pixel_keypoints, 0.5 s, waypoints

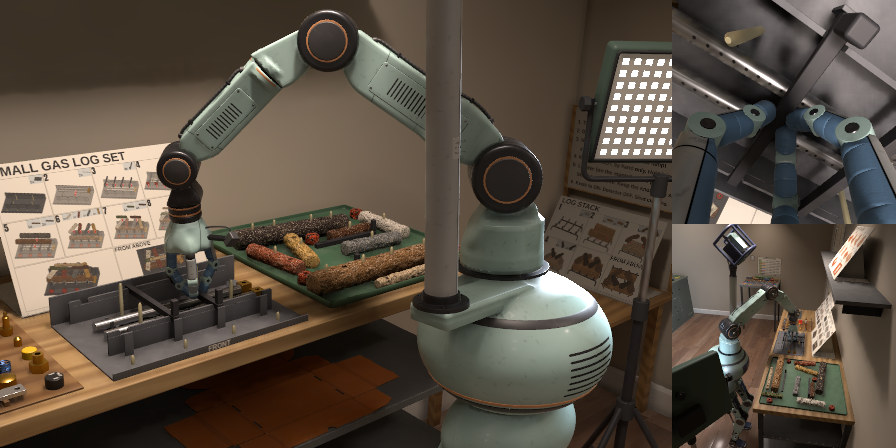R -270 126 1527, 4 92 38, -75 28 -60, 8, tips 0 -16 147, 7 7 144, -8 7 145. Base. Camera 636, 3 -95 -30

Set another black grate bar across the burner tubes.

R352512500367592502351603498t500492500i507504501m493504500
